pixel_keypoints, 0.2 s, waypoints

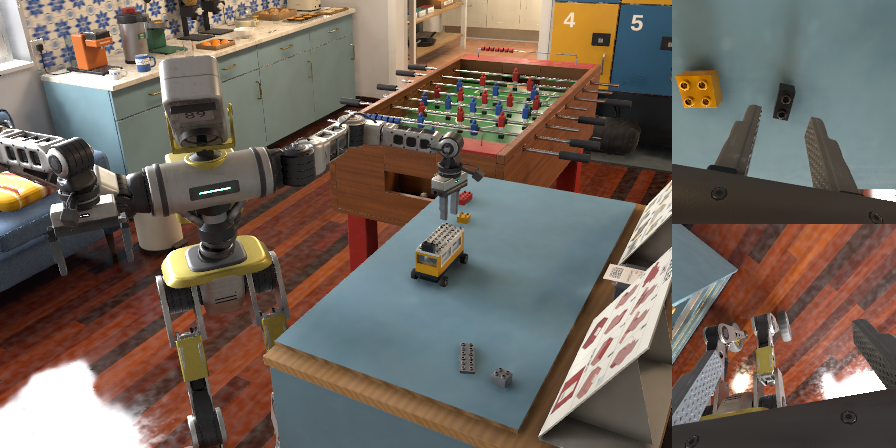R -453 70 1253, 5 89 45, -94 20 -28, 110. L 327 -32 1918, 5 89 45, -70 35 -62, 38. Base. Camera 1743, -5 -89 -45

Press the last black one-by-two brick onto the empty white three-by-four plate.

L612435505 B500500500
